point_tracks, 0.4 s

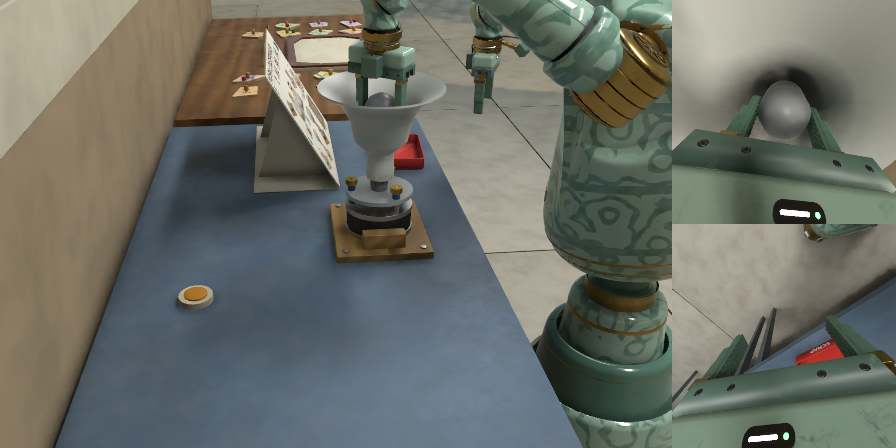R 352 -295 1698, 2 88 47, -36 45 -82, 110. L 82 -203 1294, 2 87 49, 85 24 -47, 63. Base. Camera 688, -1 -88 -47
0: (486.3, 49.7, 1.642)
1: (487.0, 91.7, 1.752)
2: (476.9, 108.2, 1.645)
10: (380.6, 46.2, 1.235)
11: (400.2, 115.6, 1.274)
12: (360.2, 107.8, 1.313)
base: (0.000, 0.000, 0.000)

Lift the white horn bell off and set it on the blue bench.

0: (486.5, 49.6, 1.641)
1: (487.2, 91.7, 1.751)
2: (477.1, 108.2, 1.645)
10: (371.9, 30.3, 1.171)
11: (383.3, 106.0, 1.202)
12: (360.5, 94.3, 1.257)
